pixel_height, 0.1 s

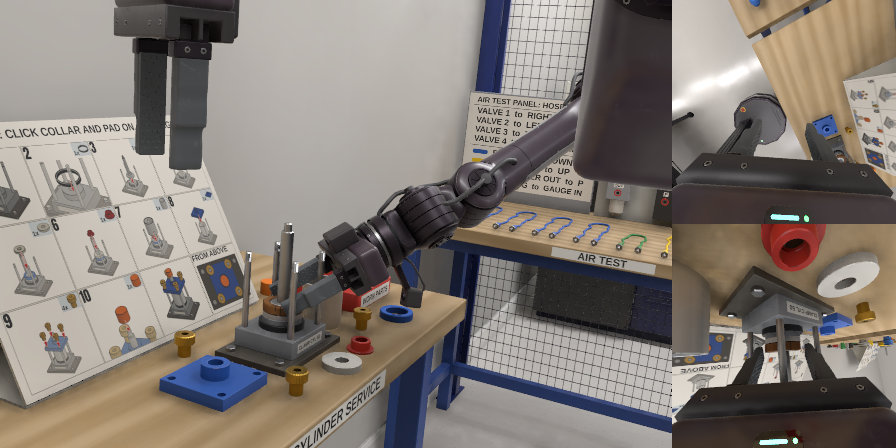R -40 289 870, -83 50 -26, 30 0 -95, 58. L -116 66 521, 0 100 0, -54 0 84, 62. Base. Camera 358, 2 21 98, 100 -8 0

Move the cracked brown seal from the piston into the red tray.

R285297068500500500460 L165144292500500500500 B500500500
